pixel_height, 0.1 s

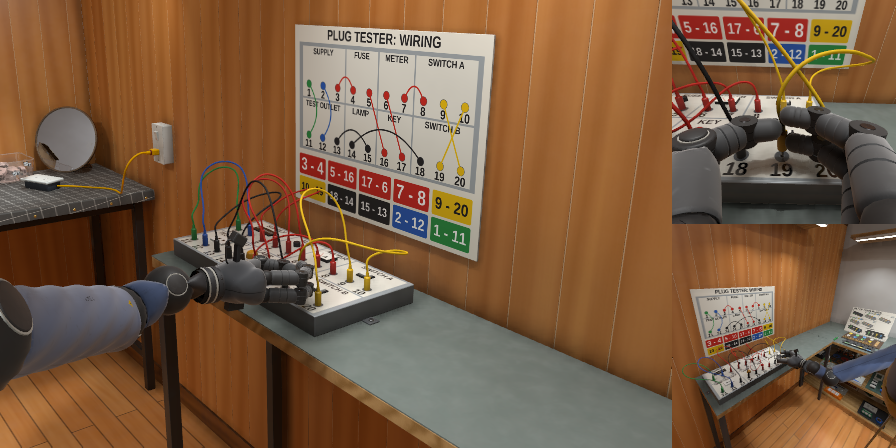R -54 461 1174, 77 13 63, 63 4 -77, 0, tips 0 -14 159, 15 5 160, -15 12 160. Base. Camera 546, 0 30 95, 100 -1 0

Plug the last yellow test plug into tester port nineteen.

R301274081t500503498i500497498m500497499 B500500500
